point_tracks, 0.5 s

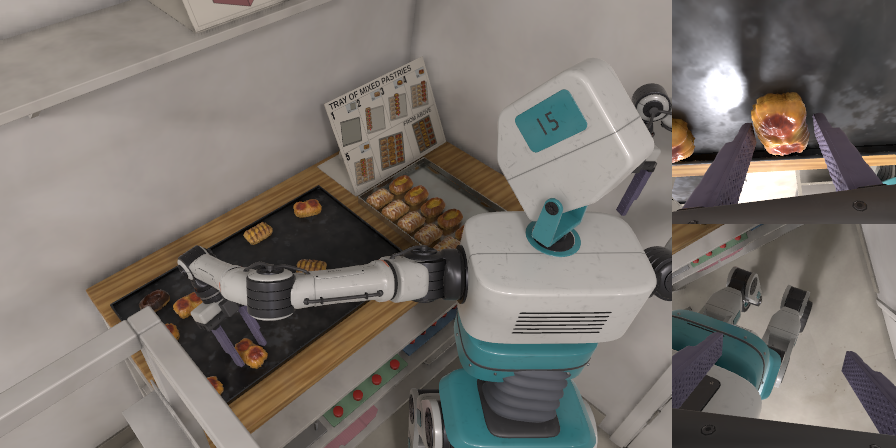R 583 -35 1248, -13 79 60, 97 0 22, 128. L -204 301 1324, 41 83 37, 63 -55 54, 62. Base. Camera 1183, 0 -70 -72
0: (618.7, 161.8, 1.176)
1: (566.0, 207.4, 1.232)
2: (623.5, 207.7, 1.265)
10: (224.6, 310.3, 1.279)
11: (261.2, 338.0, 1.346)
12: (236.3, 361.4, 1.301)
base: (0.000, 0.000, 0.000)

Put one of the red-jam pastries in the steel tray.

0: (618.8, 161.8, 1.176)
1: (566.0, 207.4, 1.232)
2: (623.6, 207.7, 1.265)
10: (224.8, 310.5, 1.280)
11: (259.0, 340.4, 1.342)
12: (238.9, 359.2, 1.306)
